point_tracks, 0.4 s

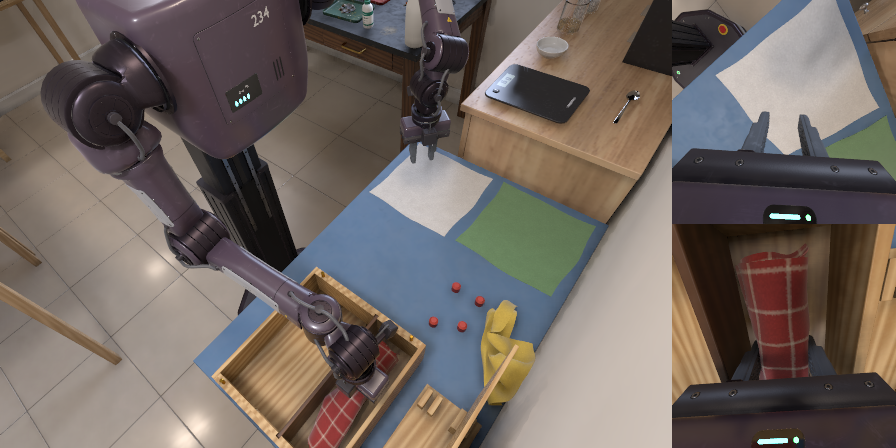R 50 329 831, 10 59 80, 76 48 -45, 49. L 223 -176 1055, 10 59 80, 98 -18 1, 36. Base. Camera 901, -10 -59 -80
0: (356.1, 366.3, 0.735)
1: (346.7, 373.2, 0.847)
2: (373.2, 395.3, 0.816)
10: (424.6, 118.3, 0.959)
11: (431.5, 153.2, 1.056)
12: (410.5, 157.1, 1.055)
base: (0.000, 0.000, 0.000)

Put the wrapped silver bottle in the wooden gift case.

0: (355.9, 367.2, 0.740)
1: (348.4, 375.4, 0.850)
2: (371.3, 394.6, 0.823)
10: (424.5, 118.2, 0.959)
11: (431.5, 153.1, 1.056)
12: (410.4, 157.0, 1.055)
